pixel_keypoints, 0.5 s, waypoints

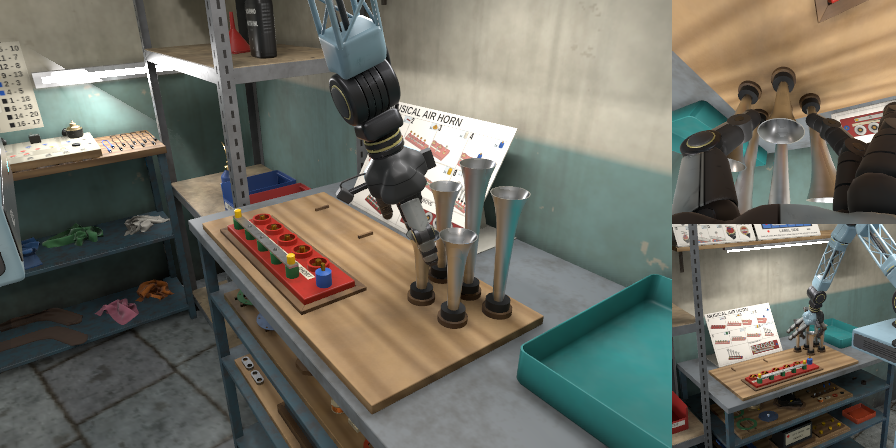R 147 29 848, 38 82 42, -12 -41 90, 62, tips 0 -45 176, 30 125 157, 0 41 178, -30 124 157. Base. Camera 523, -4 -91 -42

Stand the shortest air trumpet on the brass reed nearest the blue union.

R561435500588536510578512491t500509500i500500500m500490500r500500500
